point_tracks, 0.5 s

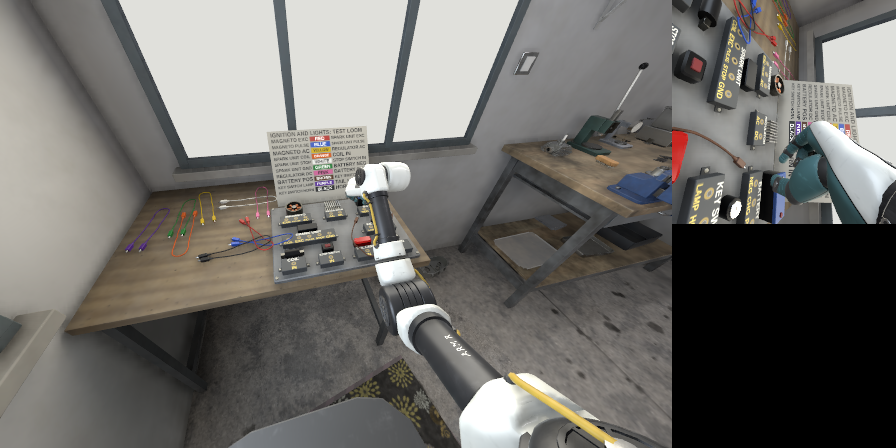R 83 -82 786, 20 28 94, -92 -27 28, 9, tips 15 30 124, 15 64 126, 6 44 74, -10 40 66, -21 39 59. Base. Camera 594, 2 -74 -67
0: (354.7, 184.8, 0.673)
1: (362.7, 200.7, 0.782)
2: (354.8, 198.7, 0.790)
3: (0.015, 0.030, 0.124)
4: (0.015, 0.064, 0.126)
5: (0.006, 0.044, 0.074)
6: (-0.010, 0.040, 0.066)
7: (-0.021, 0.039, 0.059)
base: (0.000, 0.000, 0.000)

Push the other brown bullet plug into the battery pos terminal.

0: (352.4, 189.3, 0.675)
1: (360.2, 201.7, 0.787)
2: (352.1, 199.9, 0.794)
7: (-0.022, 0.040, 0.059)
